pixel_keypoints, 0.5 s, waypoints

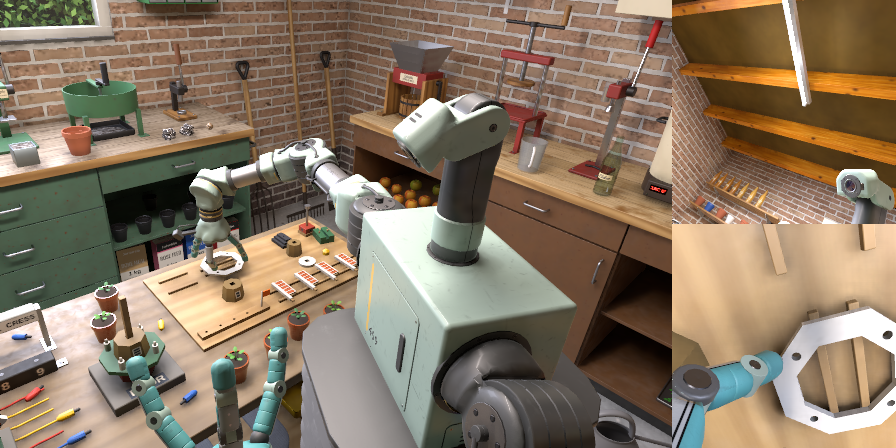R -336 111 1336, -5 87 49, 6 -49 87, 103, tips 0 -10 147, 73 42 146, -73 42 146. L -116 130 457, -16 -98 7, 32 -11 -94, 142, tips 0 82 147, 71 -41 147, -71 -41 147. Base. Camera 813, 5 -88 -48

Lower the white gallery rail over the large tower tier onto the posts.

R378518516374592513387552517t500501499i500500500m500500500 L397877500 B500500500
